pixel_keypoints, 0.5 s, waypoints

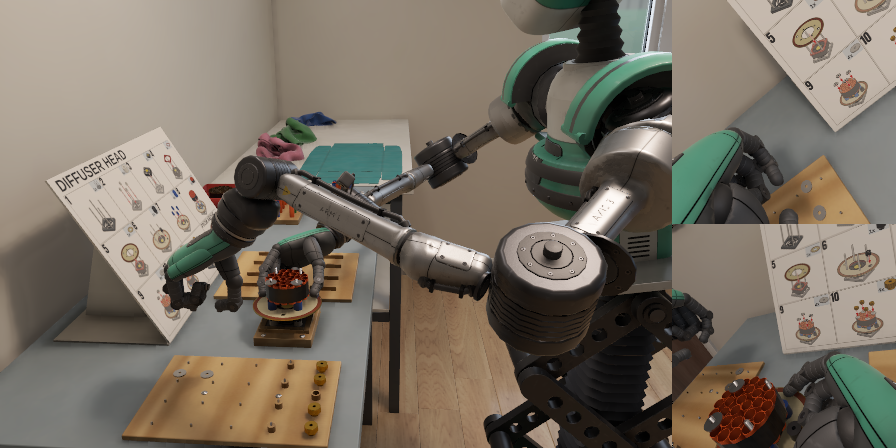R -77 108 937, -7 77 -64, -100 -2 9, 46, tips 18 5 124, 15 89 126, 6 44 74, -10 40 66, -21 39 59. L -174 121 780, 3 94 35, 99 2 -16, 13, tips 18 -27 107, 17 -67 108, 6 -43 74, -10 -40 66, -21 -39 60. Base. Camera 1296, -2 -94 -34

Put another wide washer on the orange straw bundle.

R460514501473601501430599501t499500501i499500500m500500500r500500500l501500499 L359591524381709522356707521t500501500i500500500m500500500r500500500l500500500 B500500500
